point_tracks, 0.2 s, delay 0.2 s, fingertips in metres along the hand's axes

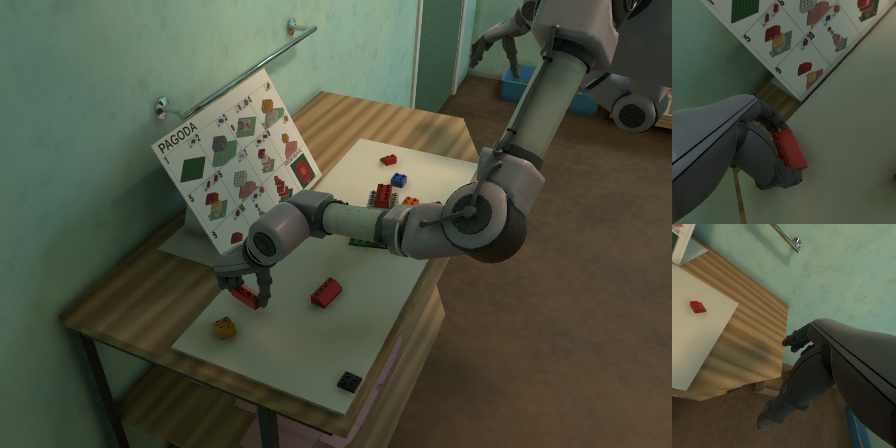R 403 -396 1542, 6 76 65, -77 -38 51, 96, tips 15 -12 123, 26 105 124, 5 106 125, -16 106 122, -40 102 103. L -161 126 1129, 0 81 58, 77 37 -52, 57, tips 15 -11 124, 24 -84 125, 5 -84 125, -12 -41 58, -27 -38 53. Base. Camera 1583, 0 -81 -59
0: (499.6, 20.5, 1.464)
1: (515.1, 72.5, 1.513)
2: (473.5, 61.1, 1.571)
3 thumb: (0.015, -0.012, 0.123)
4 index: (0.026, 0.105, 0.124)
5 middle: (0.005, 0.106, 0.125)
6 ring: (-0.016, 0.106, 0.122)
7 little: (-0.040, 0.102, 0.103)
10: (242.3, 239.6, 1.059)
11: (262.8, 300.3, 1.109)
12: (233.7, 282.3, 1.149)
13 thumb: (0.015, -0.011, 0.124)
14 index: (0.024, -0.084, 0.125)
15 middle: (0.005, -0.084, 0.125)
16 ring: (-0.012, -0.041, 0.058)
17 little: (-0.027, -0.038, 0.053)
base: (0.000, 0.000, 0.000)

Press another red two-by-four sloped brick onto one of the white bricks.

0: (499.7, 20.5, 1.464)
1: (515.1, 72.4, 1.513)
2: (473.6, 61.0, 1.572)
10: (284.8, 194.4, 1.076)
11: (296.9, 256.3, 1.126)
12: (279.3, 239.4, 1.167)
13 thumb: (0.018, -0.045, 0.117)
14 index: (0.023, -0.065, 0.123)
15 middle: (0.005, -0.067, 0.121)
16 ring: (-0.012, -0.042, 0.057)
17 little: (-0.027, -0.039, 0.052)
